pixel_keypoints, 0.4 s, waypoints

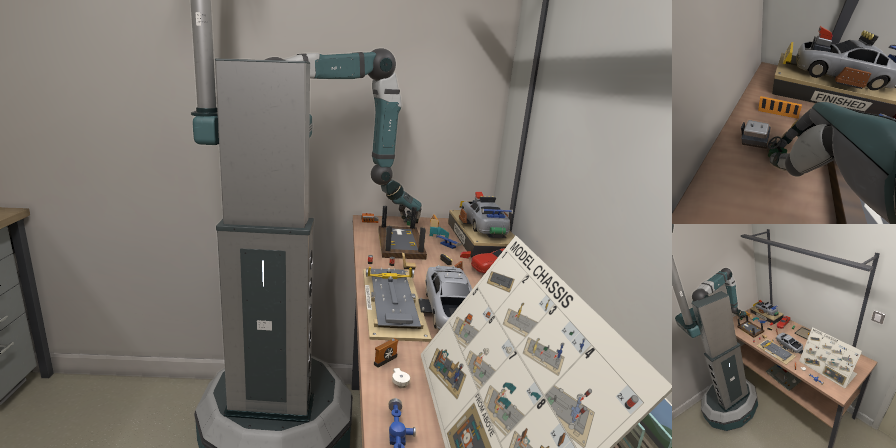R 273 -15 1702, 1 69 72, 95 22 -23, 1, tips 15 36 124, 16 60 125, 6 44 70. Base. Camera 539, 3 -95 -32

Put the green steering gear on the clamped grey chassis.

R575456499571491499573492500t501510497i501491497m500500496 B500500500
